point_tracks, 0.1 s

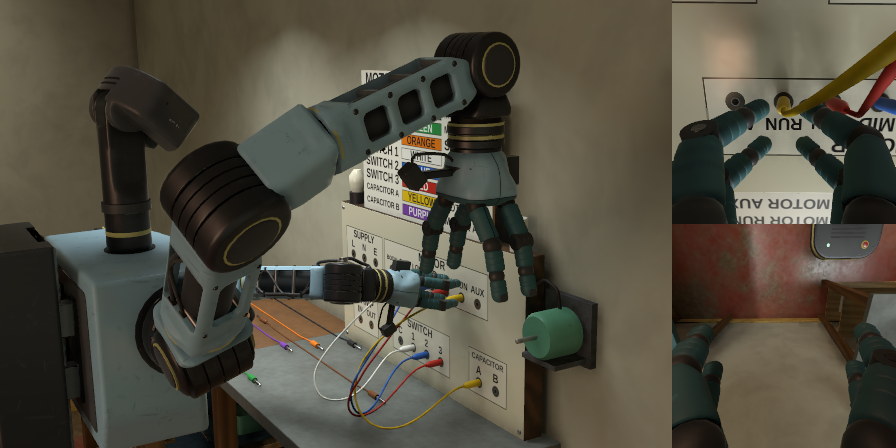R 150 52 944, 3 98 20, -46 -17 87, 112, tips 19 -66 131, 19 66 131, -19 66 131, -19 -66 131. L 204 123 1623, 87 9 48, -46 -17 87, 23, tips 19 19 131, 19 -20 131, -19 -19 131, -19 19 131. Base. Camera 691, -3 -98 -20
0: (474.7, 160.9, 0.920)
1: (513.2, 285.6, 0.887)
2: (439.4, 259.0, 1.001)
3: (0.019, -0.066, 0.131)
4: (0.019, 0.066, 0.131)
5: (-0.019, 0.066, 0.131)
6: (-0.019, -0.066, 0.131)
10: (390.5, 285.7, 1.566)
11: (438.7, 286.8, 1.642)
12: (451.8, 292.2, 1.604)
13: (0.019, 0.019, 0.131)
14: (0.019, -0.020, 0.131)
15: (-0.019, -0.019, 0.131)
16: (-0.019, 0.019, 0.131)
base: (0.000, 0.000, 0.000)

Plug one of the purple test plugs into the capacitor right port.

0: (474.5, 160.8, 0.920)
1: (513.0, 285.4, 0.887)
2: (439.2, 258.8, 1.001)
10: (388.3, 285.4, 1.564)
11: (436.6, 286.4, 1.640)
12: (449.5, 291.7, 1.603)
13: (0.019, 0.020, 0.131)
